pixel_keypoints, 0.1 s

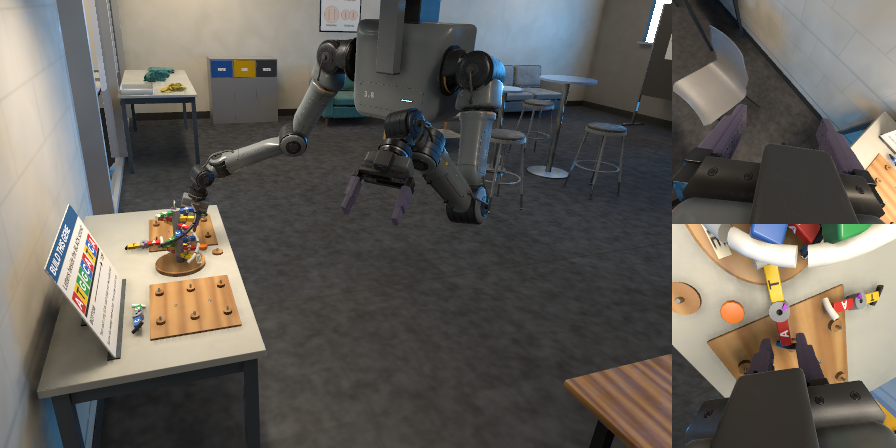R -552 10 1873, -33 88 33, -92 -23 -31, 32. L 68 -25 969, -37 86 -36, -89 -21 40, 94. Base. Camera 854, 4 -91 -40

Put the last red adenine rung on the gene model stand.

R361462501360507501346502501 L554405500 B500500500
